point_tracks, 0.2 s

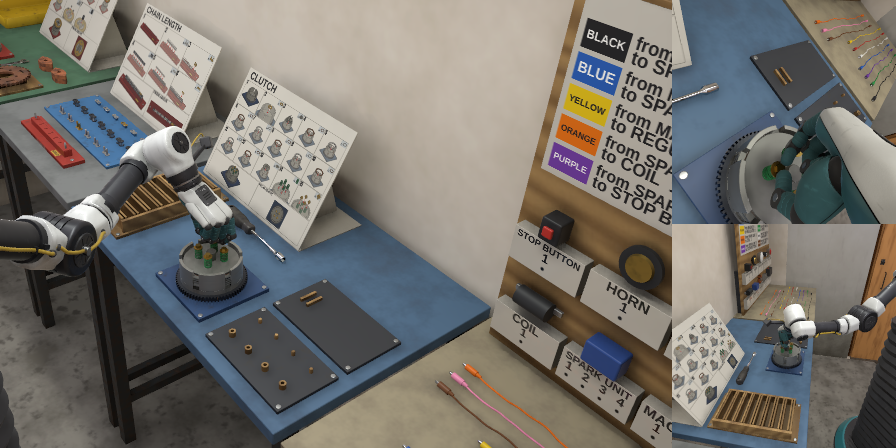R -255 38 1503, -13 80 59, 87 37 -31, 0, tips 16 35 106, 19 56 108, 7 45 63, -10 43 56, -22 41 51. Base. Camera 1852, 7 -82 -57
0: (214.5, 193.9, 1.432)
1: (208.8, 239.4, 1.506)
2: (216.7, 243.1, 1.500)
3: (0.016, 0.035, 0.106)
4: (0.019, 0.056, 0.108)
5: (0.007, 0.045, 0.063)
6: (-0.010, 0.043, 0.056)
7: (-0.022, 0.041, 0.051)
base: (0.000, 0.000, 0.000)

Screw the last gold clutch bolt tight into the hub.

0: (214.5, 194.0, 1.434)
1: (208.1, 239.4, 1.507)
2: (217.0, 243.6, 1.500)
3: (0.016, 0.032, 0.106)
4: (0.019, 0.059, 0.108)
5: (0.007, 0.044, 0.063)
6: (-0.010, 0.041, 0.056)
7: (-0.021, 0.041, 0.051)
